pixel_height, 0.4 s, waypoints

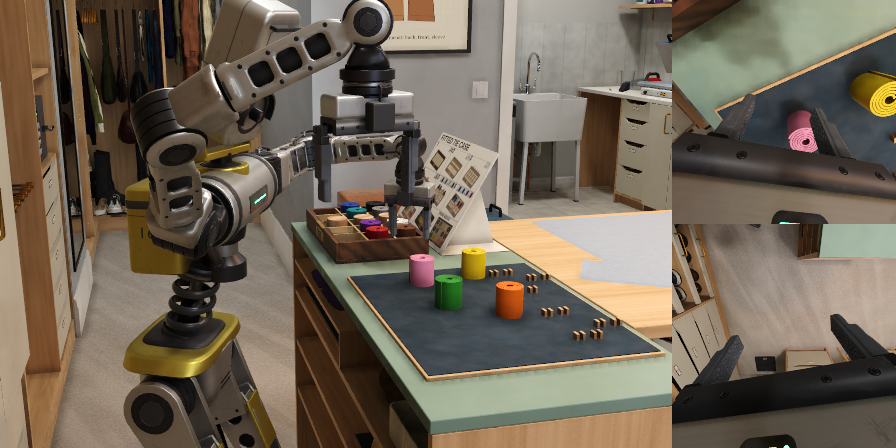R 39 211 1028, 0 100 0, 90 0 43, 110. L 171 491 1858, 2 100 6, 91 1 -41, 70. Base. Camera 602, 0 24 97, 100 1 0

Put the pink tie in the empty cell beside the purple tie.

R366186391 L423242107493500502500 B500500500
